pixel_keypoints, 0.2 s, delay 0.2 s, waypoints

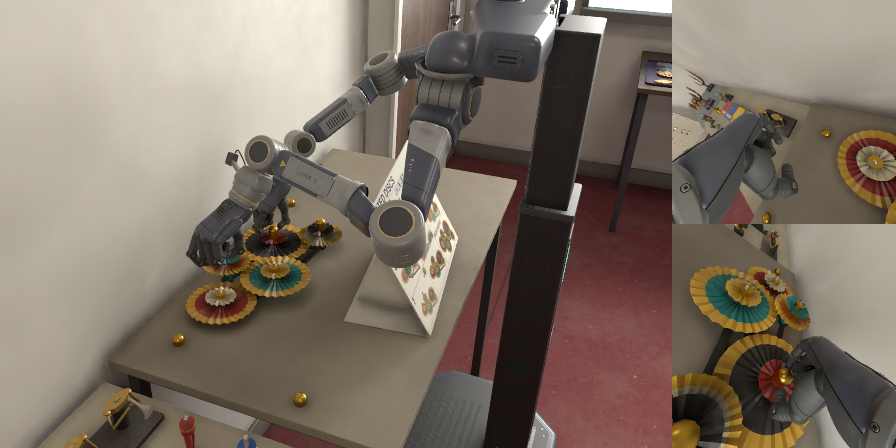R -161 23 1718, 0 86 51, -72 36 -60, 19, tips 16 23 106, 17 70 108, 7 43 72, -10 40 63, -22 40 57. L -229 77 1319, 1 86 50, 83 -28 48, 19, tips 16 -23 107, 17 -71 108, 6 -43 74, -10 -40 66, -21 -39 59. Base. Camera 1735, 0 -86 -50

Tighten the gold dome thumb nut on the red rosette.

R434451500440506503432519495t501501501i499500500m500500501r500500502l501500502 L377477500393552501373563499t500500500i500499500m500499499r500500500l501500499 B500500500
